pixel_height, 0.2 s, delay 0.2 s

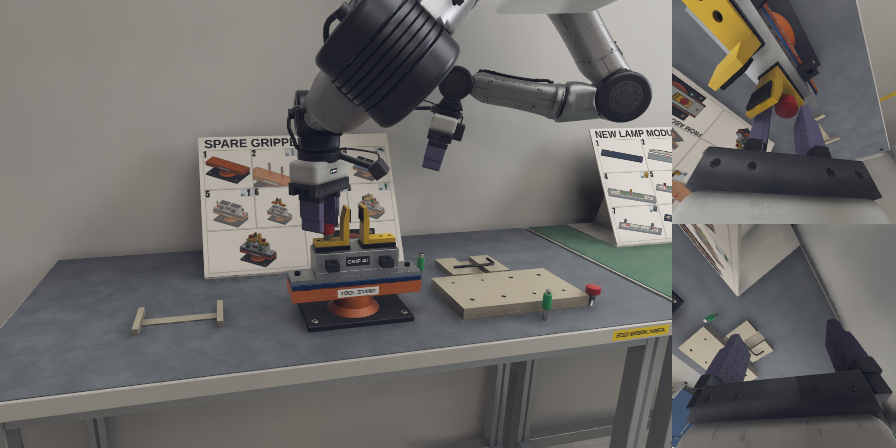R 219 183 1135, -22 97 5, 20 0 98, 94. L -26 229 792, 0 100 0, -56 0 -83, 30. Base. Camera 392, 0 28 96, 100 0 0

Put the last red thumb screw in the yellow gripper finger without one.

L319210181 B500500500
